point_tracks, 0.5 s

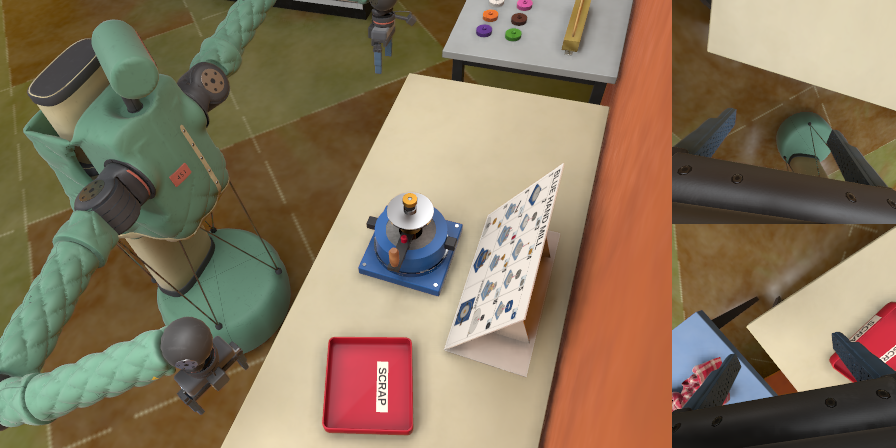R -233 327 1147, 12 59 80, 67 -64 37, 110. L 152 -521 1804, 6 73 68, -32 66 -68, 110. Base. Camera 1288, -12 -59 -80
0: (201.8, 361.5, 1.051)
1: (195.8, 409.1, 1.123)
2: (243.6, 361.1, 1.171)
10: (382.6, 23.1, 1.723)
11: (377.1, 69.3, 1.760)
12: (387.9, 50.6, 1.849)
base: (0.000, 0.000, 0.000)

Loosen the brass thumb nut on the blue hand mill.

0: (201.9, 361.5, 1.051)
1: (195.8, 409.1, 1.123)
2: (243.6, 361.1, 1.171)
10: (386.6, 29.7, 1.722)
11: (380.2, 75.6, 1.750)
12: (390.8, 59.3, 1.845)
